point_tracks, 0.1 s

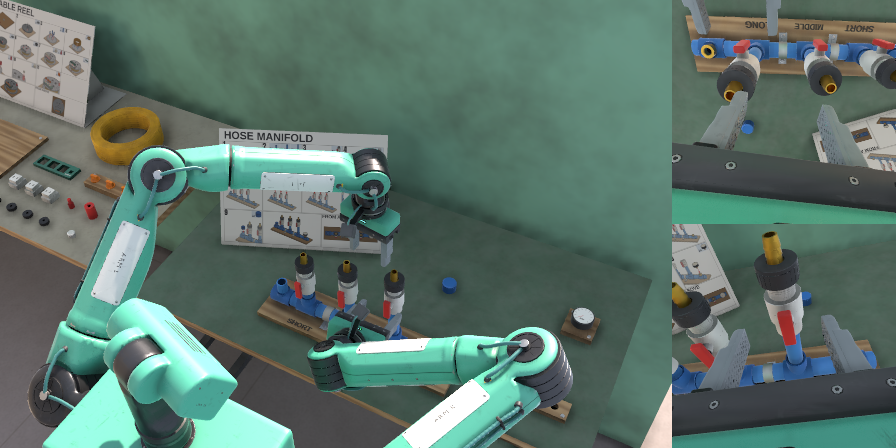R 87 179 1542, 47 -36 81, 88 31 -37, 68. L 68 54 1534, 3 70 71, -79 -42 45, 66. Base. Camera 1443, -5 -70 -71
0: (351.3, 340.9, 1.446)
1: (358.9, 304.1, 1.559)
2: (398.0, 319.6, 1.526)
10: (368.9, 207.4, 1.448)
11: (351.7, 240.9, 1.553)
12: (386.4, 259.6, 1.515)
base: (0.000, 0.000, 0.000)

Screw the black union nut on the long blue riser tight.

0: (351.3, 340.9, 1.446)
1: (358.8, 304.1, 1.559)
2: (398.0, 319.6, 1.527)
10: (374.1, 208.1, 1.443)
11: (353.4, 245.8, 1.541)
12: (394.2, 256.3, 1.518)
